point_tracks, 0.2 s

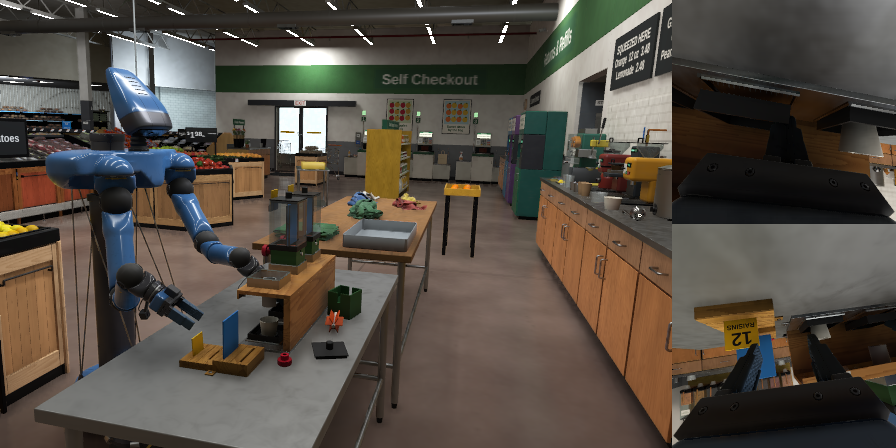R -415 278 1474, 82 57 3, 9 -18 98, 64. L -179 273 1771, 72 69 -7, 25 -16 95, 3. Base. Camera 634, 3 -98 -18
0: (158.6, 295.0, 1.470)
1: (187.4, 323.8, 1.433)
2: (197.9, 313.3, 1.515)
10: (259.6, 277.0, 1.780)
11: (285.1, 299.8, 1.782)
12: (282.8, 301.8, 1.760)
base: (0.000, 0.000, 0.000)

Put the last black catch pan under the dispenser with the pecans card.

0: (158.6, 295.0, 1.470)
1: (187.4, 323.7, 1.433)
2: (197.8, 313.3, 1.515)
10: (260.6, 279.5, 1.784)
11: (285.7, 302.5, 1.784)
12: (283.7, 304.2, 1.765)
